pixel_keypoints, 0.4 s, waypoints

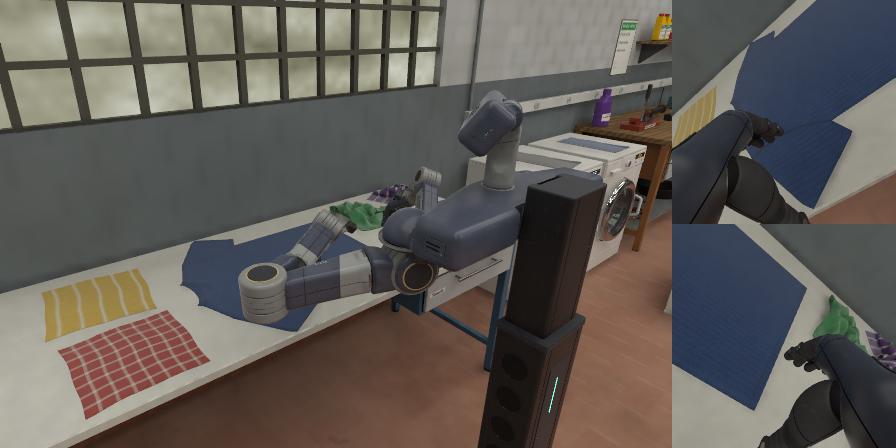R 212 15 1622, 0 92 40, -62 -31 72, 96, tips 15 -12 123, 21 106 124, 4 106 125, -13 107 122, -28 104 102. L -81 157 1295, 0 92 40, 62 32 -72, 96, tips 15 12 123, 21 -106 124, 4 -106 125, -13 -107 122, -28 -104 102. Base. Camera 1611, 0 -92 -40

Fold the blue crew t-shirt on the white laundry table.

R560466506t500500500 L470535507 B500500500
